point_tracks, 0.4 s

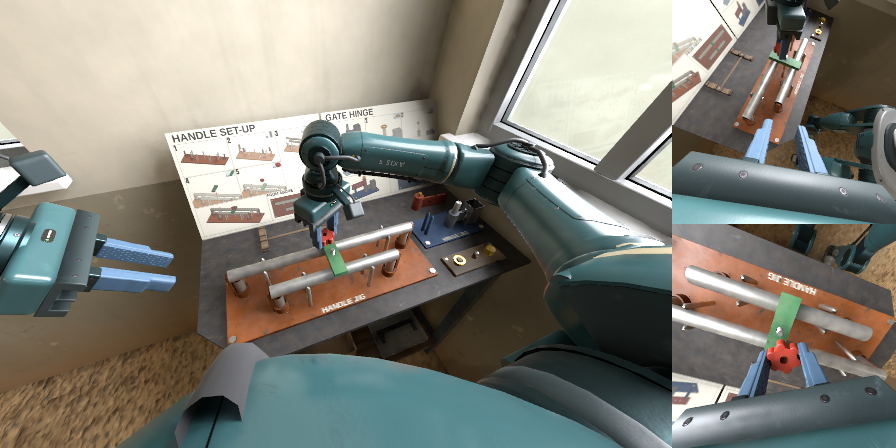R -24 27 509, -1 71 71, -62 55 -56, 39. L -233 62 311, 56 31 77, 50 61 -61, 33. Base. Head -20 45. Camera 528, 0 -71 -70
0: (321.9, 190.9, 0.424)
1: (332.2, 227.6, 0.525)
2: (314.8, 243.3, 0.492)
10: (14.7, 249.2, 0.218)
11: (161.0, 285.0, 0.295)
12: (159.2, 255.8, 0.327)
base: (0.000, 0.000, 0.000)
head: (-0.357, 0.781)

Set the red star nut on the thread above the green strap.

0: (325.7, 193.7, 0.422)
1: (334.1, 231.2, 0.521)
2: (319.5, 244.6, 0.493)
head: (-0.356, 0.781)
